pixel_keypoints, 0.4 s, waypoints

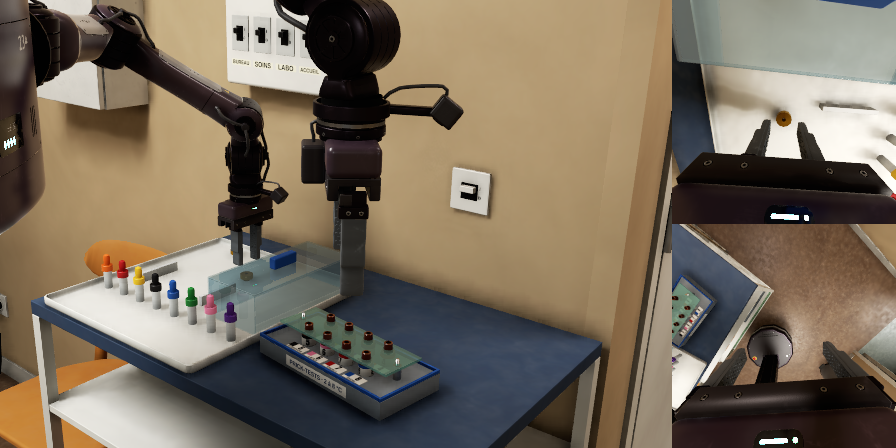R 11 33 748, -2 95 31, 5 31 -95, 110. L -182 65 1584, -2 95 31, -64 23 -74, 38. Base. Camera 620, 2 -95 -31

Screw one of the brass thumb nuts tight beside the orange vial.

R514366500506516500516588500 L409490508 B500500500
